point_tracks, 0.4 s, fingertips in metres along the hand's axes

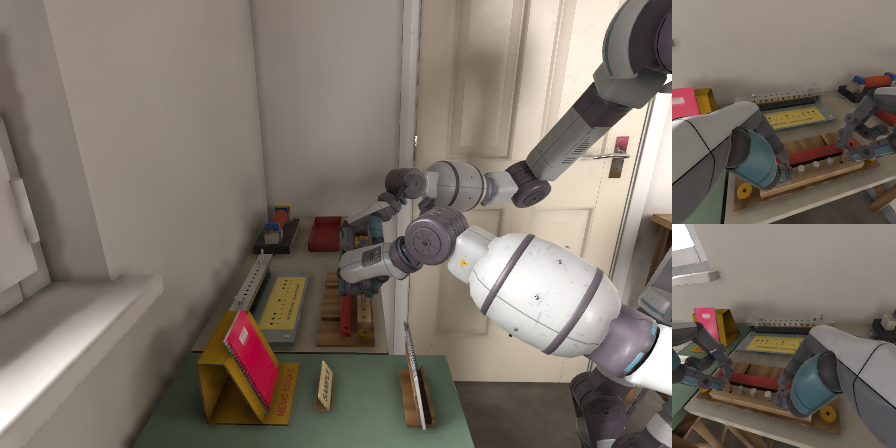R 62 96 962, -1 94 -33, -100 0 5, 0, tips 21 43 153, 25 70 154, 9 54 90. L 57 139 837, 4 63 78, 100 0 -5, 0, tips 21 -46 154, 24 -73 155, 9 -54 91. Base. Camera 485, -2 -94 -34
0: (360.4, 215.9, 1.001)
1: (364.9, 262.8, 0.961)
2: (356.6, 262.8, 0.962)
3 thumb: (0.021, 0.043, 0.153)
4 index: (0.025, 0.070, 0.154)
5 middle: (0.009, 0.054, 0.090)
10: (363.1, 257.6, 0.744)
11: (367.0, 289.8, 0.837)
12: (357.4, 289.7, 0.838)
13 thumb: (0.021, -0.046, 0.154)
14 index: (0.024, -0.073, 0.155)
15 middle: (0.009, -0.054, 0.091)
base: (0.000, 0.000, 0.000)

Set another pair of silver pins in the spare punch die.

0: (329.1, 204.2, 1.002)
1: (332.5, 250.6, 0.962)
2: (324.1, 250.6, 0.963)
3 thumb: (0.023, 0.056, 0.149)
4 index: (0.026, 0.059, 0.150)
5 middle: (0.009, 0.054, 0.084)
10: (320.3, 244.8, 0.732)
11: (329.3, 279.0, 0.825)
12: (319.6, 278.9, 0.826)
13 thumb: (0.022, -0.060, 0.148)
14 index: (0.026, -0.060, 0.151)
15 middle: (0.009, -0.054, 0.085)
